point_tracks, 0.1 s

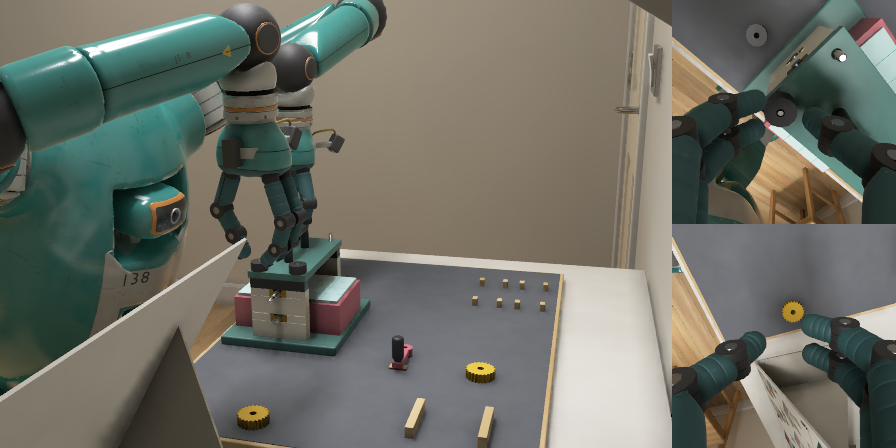R -89 27 928, 2 96 27, 86 12 -49, 24, tips 0 -21 146, 12 20 146, -12 20 147. L -61 -3 1253, 2 96 27, 42 23 -88, 25, tips 0 22 146, 12 -20 147, -12 -21 147. Base. Camera 1285, -2 -96 -27
0: (251.5, 143.0, 0.895)
1: (241.5, 244.4, 0.939)
2: (272.9, 249.6, 0.917)
3: (0.000, -0.021, 0.146)
4: (0.012, 0.020, 0.146)
5: (-0.012, 0.020, 0.147)
10: (293.0, 144.1, 1.221)
11: (301.3, 224.7, 1.233)
12: (290.2, 217.9, 1.272)
13: (0.000, 0.022, 0.146)
14: (0.012, -0.020, 0.147)
15: (-0.012, -0.021, 0.147)
base: (0.000, 0.000, 0.000)

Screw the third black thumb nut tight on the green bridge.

0: (251.2, 142.7, 0.895)
1: (241.1, 244.1, 0.939)
2: (272.9, 249.3, 0.917)
5: (-0.012, 0.021, 0.147)
10: (293.1, 144.0, 1.222)
11: (307.1, 223.2, 1.240)
12: (285.1, 219.0, 1.267)
